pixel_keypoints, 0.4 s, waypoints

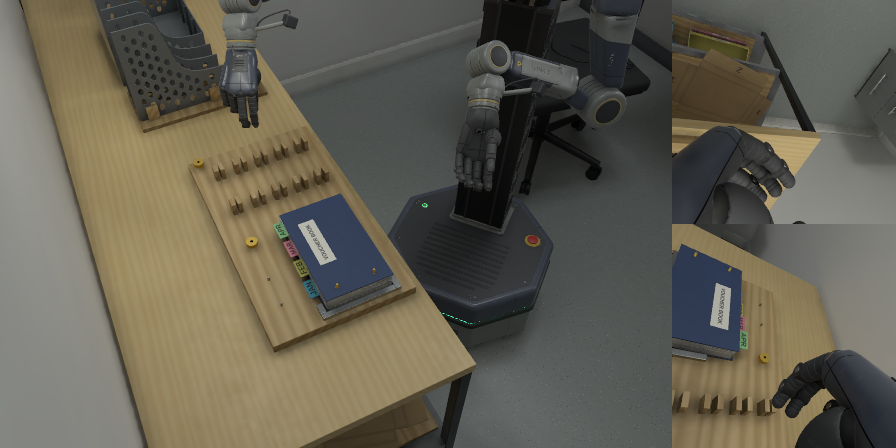R -176 -233 1370, 3 66 75, -5 75 -66, 35, tips 15 22 124, 23 72 125, 6 71 125, -10 40 67, -21 39 60. L 285 -90 1210, -12 74 -67, 4 -67 -74, 30, tips 15 -24 124, 21 -69 126, 4 -69 125, -13 -70 122, -28 -72 109. Base. Camera 1843, -3 -66 -75

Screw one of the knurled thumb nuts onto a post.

R408269498417326500414354497t500500500i501500500m500499500r500500500l500500499 L646371498652417497646448500t500500500i500500500m500500500r500500500l500500500 B583525613
